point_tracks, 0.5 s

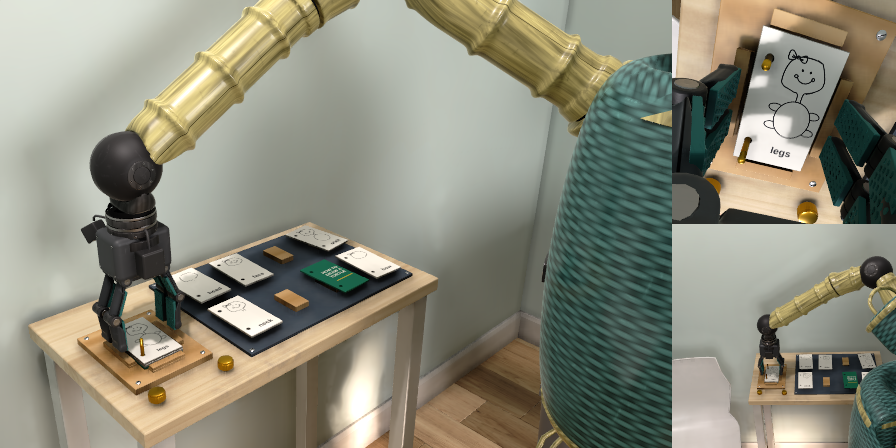R -269 139 938, -4 91 41, 71 -26 66, 70. Camera 551, 3 -92 -40
0: (133.3, 245.2, 0.889)
1: (110.6, 335.1, 0.908)
2: (169.0, 311.6, 0.967)

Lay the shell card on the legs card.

0: (156.2, 211.6, 0.910)
1: (133.6, 300.6, 0.928)
2: (189.1, 279.6, 0.988)
